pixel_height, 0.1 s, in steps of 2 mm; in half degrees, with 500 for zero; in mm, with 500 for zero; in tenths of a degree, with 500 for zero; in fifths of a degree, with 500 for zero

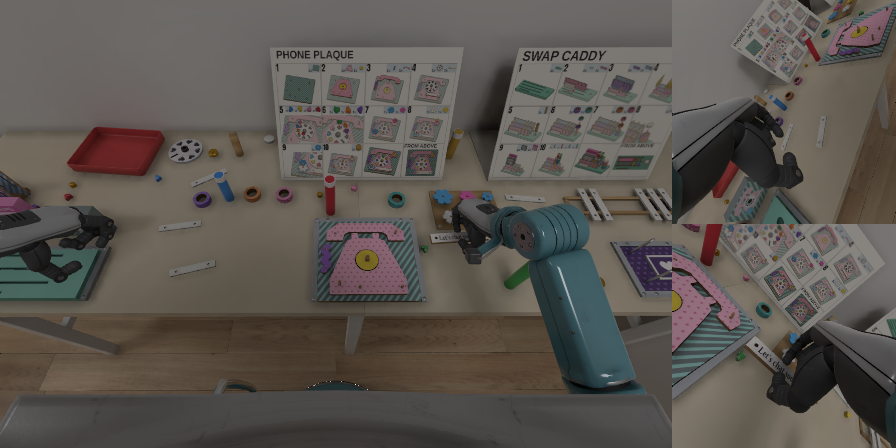R 256 542 314, 0 100 1, -13 -1 99, 7, tips 19 31 107, 18 61 109, 6 45 63. L -390 435 217, 0 100 0, -50 0 -87, 17, tips 17 -24 106, 17 -70 108, 6 -44 74. Base. Head 0 57. Camera 1388, 0 84 54, 100 0 0

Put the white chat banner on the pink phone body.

R444238427500505501493t500515492i503484491m500500500 L092256476500500500501t500500500i500499500m500500500
